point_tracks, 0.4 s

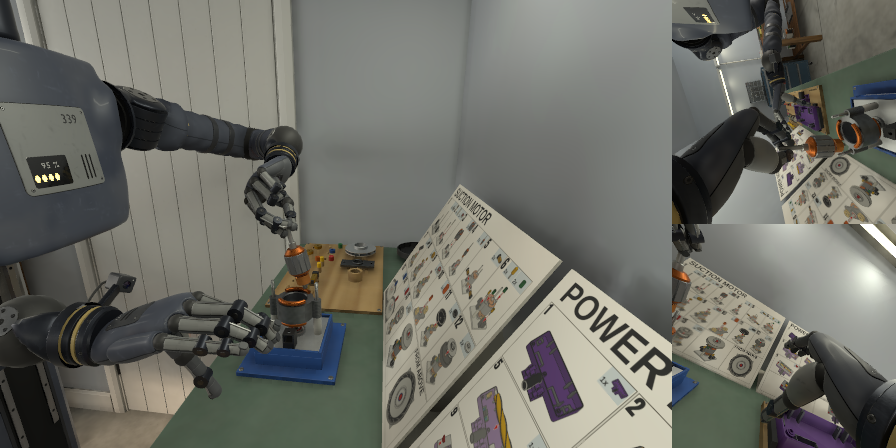R -108 151 369, 77 61 19, 63 -71 -32, 96, tips 15 -12 123, 21 106 124, 4 106 125, -13 107 122, -28 104 102. L -79 2 541, 56 70 -44, 74 -19 64, 0, tips 15 -40 124, 24 -55 126, 6 -52 124, -10 -43 56, -22 -42 51. Base. Camera 372, -1 -96 -28
0: (142.8, 297.9, 0.346)
1: (211.4, 387.3, 0.388)
2: (267.8, 326.9, 0.351)
3: (0.015, -0.012, 0.123)
4: (0.021, 0.106, 0.124)
5: (0.004, 0.106, 0.125)
6: (-0.013, 0.107, 0.122)
7: (-0.028, 0.104, 0.102)
10: (253.0, 177.1, 0.594)
11: (291.3, 223.1, 0.547)
12: (281.0, 225.5, 0.535)
13: (0.015, -0.040, 0.124)
14: (0.024, -0.055, 0.126)
15: (0.006, -0.052, 0.124)
16: (-0.010, -0.043, 0.056)
17: (-0.022, -0.042, 0.051)
base: (0.000, 0.000, 0.000)

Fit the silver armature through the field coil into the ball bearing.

0: (142.5, 298.0, 0.346)
1: (211.1, 387.5, 0.387)
2: (267.6, 327.1, 0.350)
10: (248.6, 196.9, 0.603)
11: (286.0, 243.8, 0.556)
12: (275.8, 246.6, 0.544)
13: (0.018, -0.053, 0.119)
14: (0.021, -0.041, 0.121)
15: (0.006, -0.049, 0.122)
17: (-0.021, -0.041, 0.051)
base: (0.000, 0.000, -0.001)
